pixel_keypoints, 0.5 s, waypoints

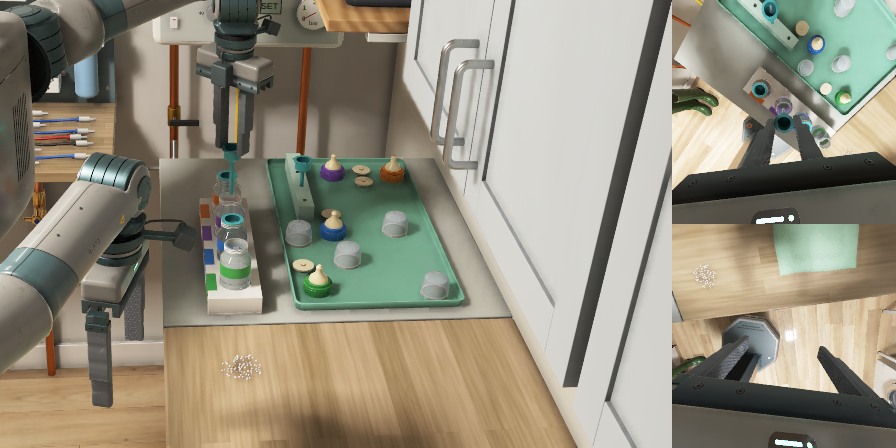R -279 178 1375, -8 86 51, -12 50 -86, 128. L -180 -140 1863, -8 86 50, 84 33 -43, 35. Base. Camera 1052, 8 -86 -51

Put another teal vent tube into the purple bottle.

R282588500 L397336518407435518384421517 B500500500
